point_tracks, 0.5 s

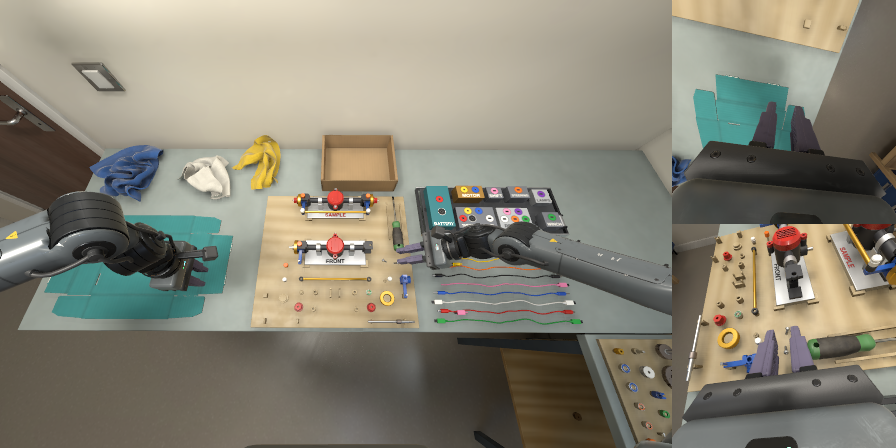R 193 94 720, -79 24 57, 1 -92 40, 21. L -332 126 598, 0 41 91, 0 91 -41, 23. Base. Head 0 66. Camera 769, 0 -41 -91
0: (444.0, 247.4, 0.652)
1: (402.0, 262.0, 0.712)
2: (400.6, 248.5, 0.728)
10: (166.8, 261.9, 0.489)
11: (195.7, 284.3, 0.589)
12: (199.9, 266.3, 0.607)
base: (0.000, 0.000, 0.000)
head: (-0.002, 1.152)

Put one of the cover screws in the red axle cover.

0: (443.0, 248.6, 0.658)
1: (401.5, 263.7, 0.717)
2: (400.0, 249.0, 0.735)
10: (166.8, 261.9, 0.489)
11: (195.7, 284.2, 0.589)
12: (199.8, 266.3, 0.607)
